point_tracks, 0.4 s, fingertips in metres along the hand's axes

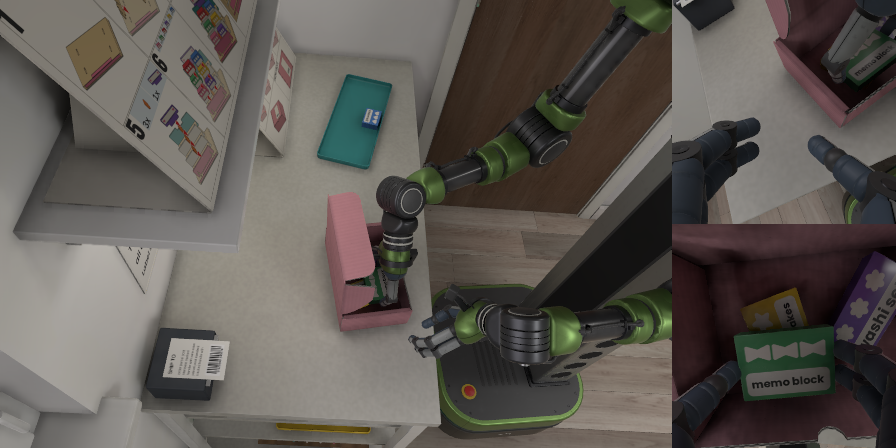R 98 131 1090, -17 56 81, -16 -83 53, 76, tips 0 -44 145, 12 48 147, -12 49 147. L 173 214 963, -69 34 64, 45 -49 74, 41, tips 0 29 146, 12 -28 147, -12 -29 147. Base. Camera 1823, 7 -55 -83
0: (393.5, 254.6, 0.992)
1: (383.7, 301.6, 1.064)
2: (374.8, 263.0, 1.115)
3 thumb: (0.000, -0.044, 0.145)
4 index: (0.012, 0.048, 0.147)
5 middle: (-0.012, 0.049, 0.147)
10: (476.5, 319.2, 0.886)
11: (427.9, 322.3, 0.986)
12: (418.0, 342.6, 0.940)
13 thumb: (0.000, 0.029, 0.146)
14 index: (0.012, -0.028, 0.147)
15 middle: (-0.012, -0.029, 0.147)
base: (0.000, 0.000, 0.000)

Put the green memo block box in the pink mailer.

0: (393.2, 255.1, 0.994)
1: (383.4, 302.2, 1.066)
2: (374.4, 263.2, 1.118)
3 thumb: (0.000, -0.046, 0.145)
4 index: (0.012, 0.050, 0.146)
5 middle: (-0.012, 0.050, 0.147)
10: (476.3, 319.3, 0.886)
11: (427.8, 322.4, 0.986)
12: (418.0, 342.7, 0.941)
